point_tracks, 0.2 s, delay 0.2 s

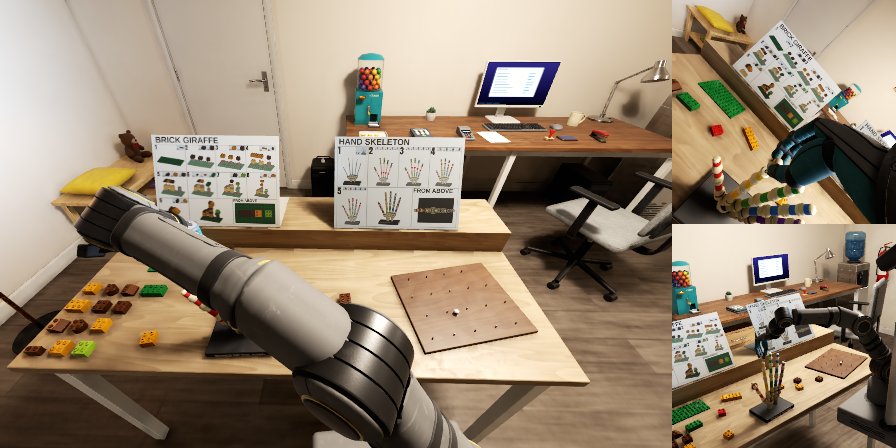R -278 68 512, -3 76 65, -4 -65 76, 7, tips 14 30 104, 20 49 105, 6 49 105. Base. Camera 1416, 0 -79 -62
0: (170.1, 209.0, 0.434)
1: (190.7, 262.8, 0.501)
2: (195.8, 252.5, 0.522)
3: (0.014, 0.030, 0.104)
4: (0.020, 0.049, 0.105)
5: (0.006, 0.049, 0.105)
base: (0.000, 0.000, 0.000)

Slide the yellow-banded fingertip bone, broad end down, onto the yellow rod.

0: (174.2, 215.1, 0.442)
1: (193.9, 266.2, 0.511)
2: (197.6, 258.5, 0.527)
3: (0.013, 0.032, 0.104)
4: (0.019, 0.048, 0.105)
5: (0.005, 0.047, 0.104)
